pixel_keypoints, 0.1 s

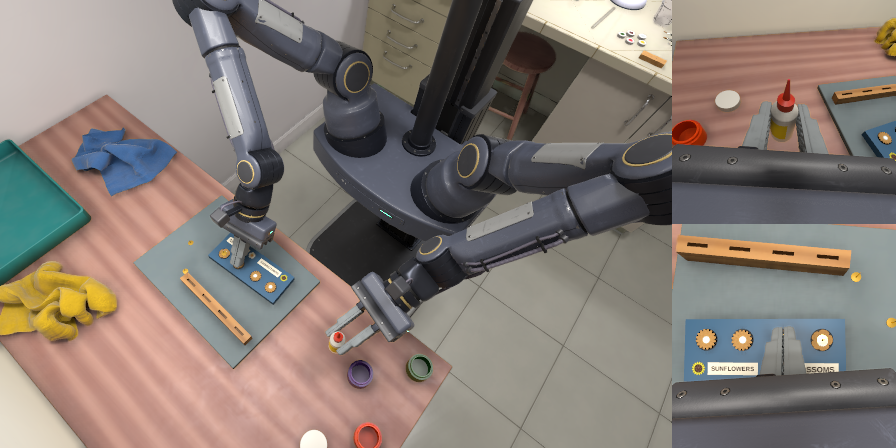R -211 76 863, -31 80 51, -86 -47 21, 0. L 5 200 700, -78 62 10, -53 -74 40, 26. Base. Camera 841, 5 -50 -86

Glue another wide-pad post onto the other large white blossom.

R413484500409560497393545503 L556609500496656499508686501 B500500500
